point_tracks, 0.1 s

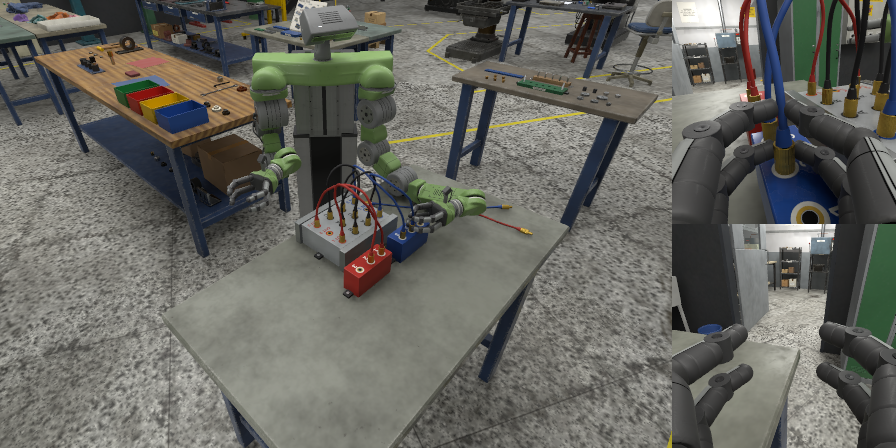R -285 -71 1179, -47 58 -66, -88 -30 37, 55, tips 18 -35 147, 18 35 146, -18 35 146, -18 -35 146. L 241 -8 1227, -89 26 -38, -46 -47 75, 1, tips 19 6 146, 18 -11 146, -18 -12 144, -18 13 145. Base. Camera 852, -1 -80 -60
0: (264.1, 179.4, 1.259)
1: (250.4, 203.0, 1.166)
2: (230.7, 196.0, 1.193)
3: (0.018, -0.035, 0.147)
4: (0.018, 0.035, 0.146)
5: (-0.018, 0.035, 0.146)
6: (-0.018, -0.035, 0.146)
10: (441.9, 211.0, 1.273)
11: (409.9, 218.8, 1.235)
12: (414.0, 221.9, 1.219)
13: (0.019, 0.006, 0.146)
14: (0.018, -0.011, 0.146)
15: (-0.018, -0.012, 0.144)
16: (-0.018, 0.013, 0.145)
base: (0.000, 0.000, 0.000)

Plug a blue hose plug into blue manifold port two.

0: (264.5, 179.7, 1.258)
1: (250.7, 203.3, 1.165)
2: (231.1, 196.3, 1.192)
4: (0.018, 0.036, 0.147)
5: (-0.018, 0.036, 0.146)
6: (-0.018, -0.035, 0.147)
10: (441.6, 214.4, 1.280)
11: (409.9, 223.0, 1.243)
12: (413.7, 226.0, 1.228)
13: (0.019, -0.038, 0.108)
14: (0.018, 0.045, 0.088)
15: (-0.018, 0.041, 0.094)
16: (-0.018, -0.041, 0.094)
